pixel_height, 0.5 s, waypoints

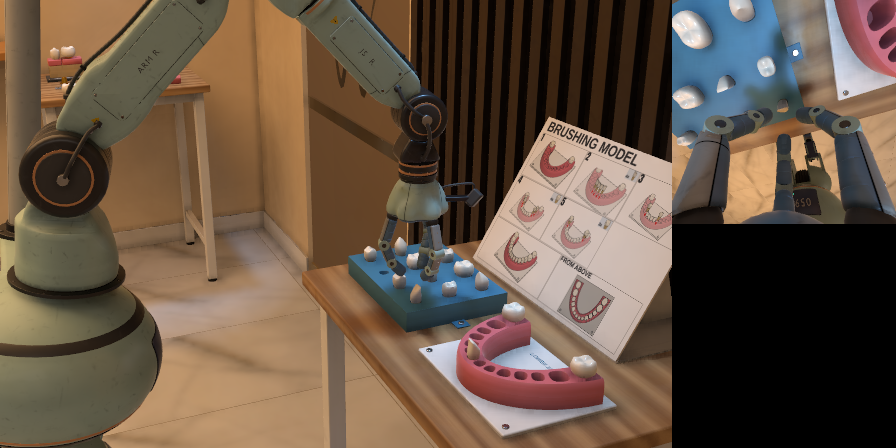R 119 559 1244, 0 100 -1, -48 0 -88, 32, tips 0 -24 147, 21 12 147, -21 12 147. Base. Camera 658, -1 36 93, 100 2 0

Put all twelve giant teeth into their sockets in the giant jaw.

R415291054500503500501t500500500i501500499m500500500
